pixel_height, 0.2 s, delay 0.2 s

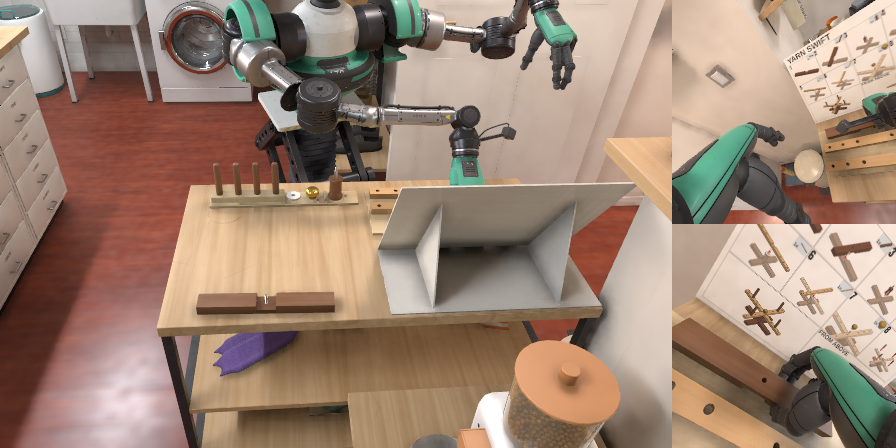R 324 727 996, 0 100 1, 6 1 -100, 30, tips 15 26 124, 23 71 125, 6 71 125, -10 40 62, -21 39 56. L 485 458 1186, -1 100 0, -42 0 91, 96, tips 15 12 123, 23 -106 124, 6 -106 125, -10 -40 66, -22 -39 60. Base. Camera 757, 2 61 80, 100 -3 0

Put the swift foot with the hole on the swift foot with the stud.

R469206057500500500485t504536484i498480494m499480492r500501496l500500497 L541073299500500500500t500500500i499500500m499500500r500500500l500500500 B500500500
